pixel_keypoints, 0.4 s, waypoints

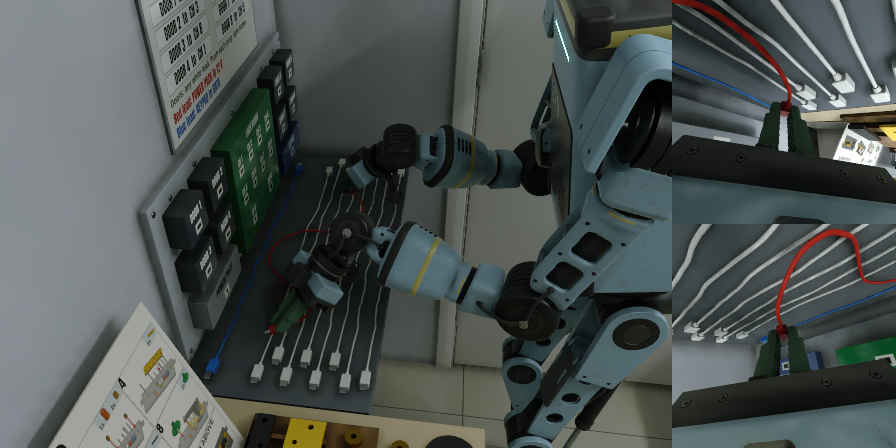R 18 -87 1405, -53 33 78, -61 49 -62, 11. L -97 174 1093, -61 77 18, 42 51 -75, 11. Base. Camera 1630, -5 -81 -59

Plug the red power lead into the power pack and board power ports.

R542432410504474397502482399 L497560478452626504452615498 B500500500
